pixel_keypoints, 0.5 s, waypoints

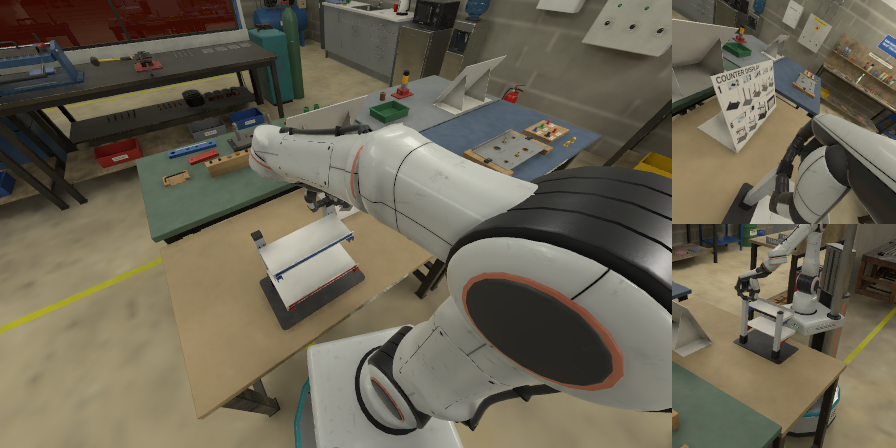R -24 -57 697, -5 57 82, 83 -43 35, 7, tips 25 47 154, 25 88 155, 9 64 90, -14 60 80, -31 60 72. Base. Head -11 49. Camera 756, 0 -65 -76

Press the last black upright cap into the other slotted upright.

R492426503488472505494469500t501509497i502492497m500500500r500500500l501499501 B500500500
